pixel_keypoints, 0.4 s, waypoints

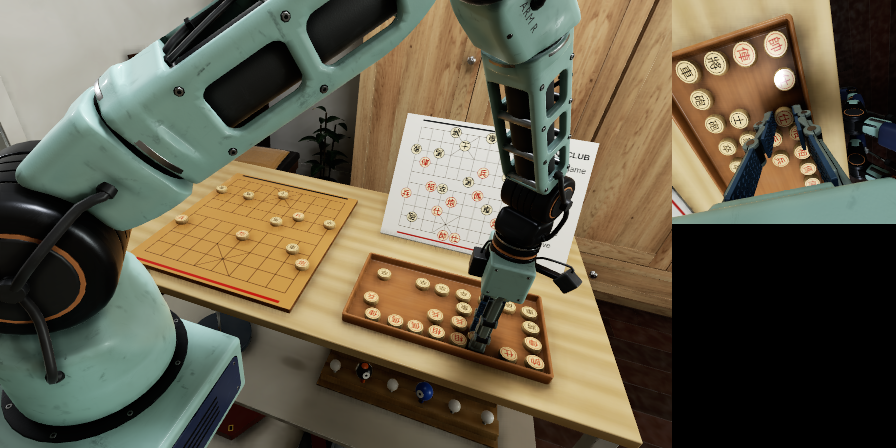R 250 189 652, -6 83 56, -33 51 -79, 28. Base. Camera 1306, 6 -83 -55

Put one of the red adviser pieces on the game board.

R663566479643639464642651498 B500500500
